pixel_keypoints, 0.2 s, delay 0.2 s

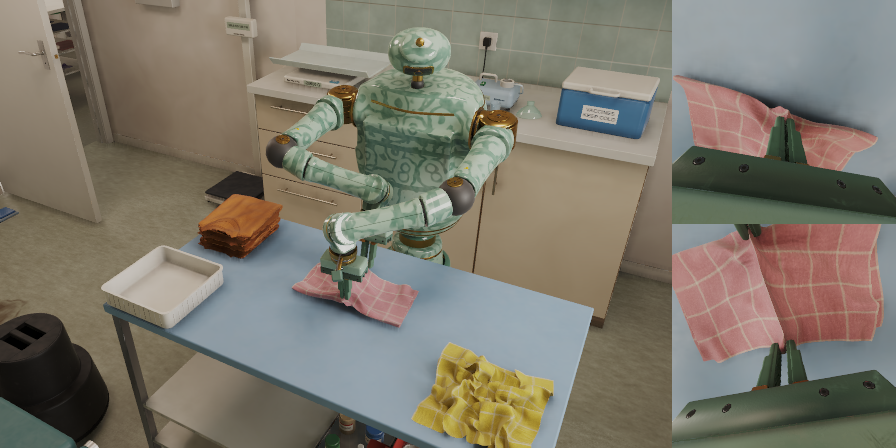R 88 107 1637, -9 94 33, -89 -23 40, 10. L 25 180 1522, 5 81 59, -91 -20 36, 2. Base. Camera 1001, -2 -85 -52

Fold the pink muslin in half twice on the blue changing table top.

R535486492534548495527545493 L507538492504590494513594492 B500500500
